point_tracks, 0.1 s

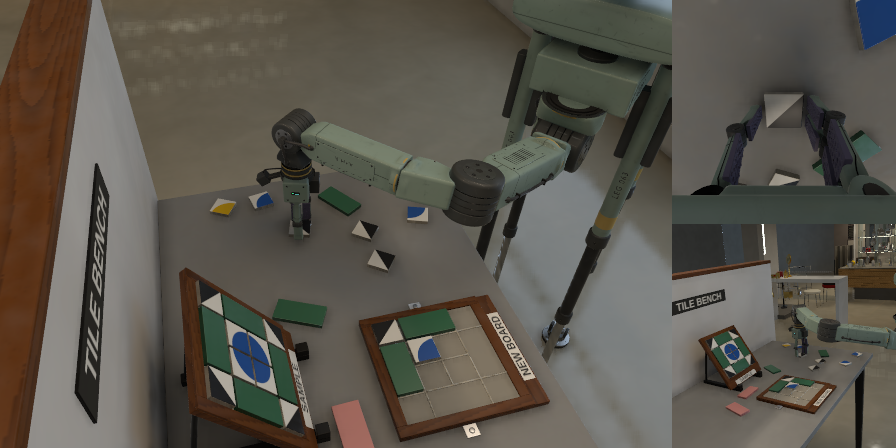R -82 -3 1257, 0 73 68, 4 -68 73, 56. Base. Camera 885, 0 -73 -69
0: (296.4, 180.0, 1.175)
1: (297.2, 233.3, 1.229)
2: (300.3, 210.2, 1.285)
base: (0.000, 0.000, 0.000)

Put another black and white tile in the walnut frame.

0: (296.5, 180.7, 1.176)
1: (297.6, 231.6, 1.236)
2: (300.1, 213.0, 1.280)
